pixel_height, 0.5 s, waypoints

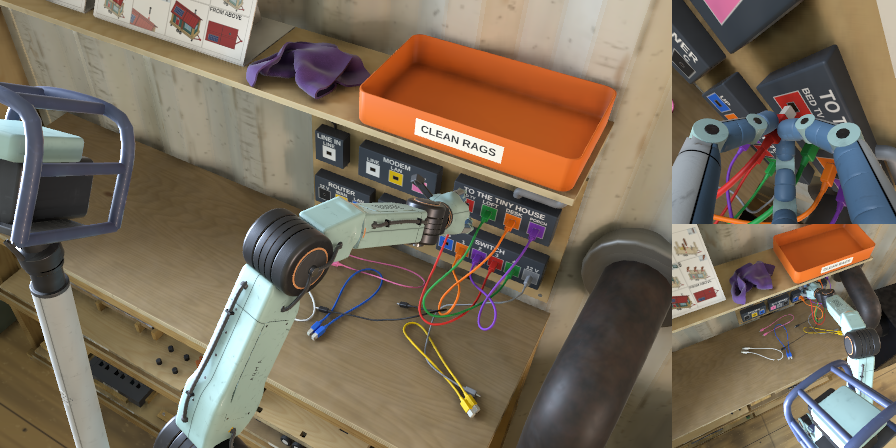R 265 1006 1075, 43 55 71, 89 -40 -23, 5, tips 0 -14 145, 2 1 140, -11 8 146. Base. Camera 1298, 0 70 72, 100 0 0

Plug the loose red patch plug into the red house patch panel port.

R460207292496501499495t500510494i497498498m511486491 B500500500
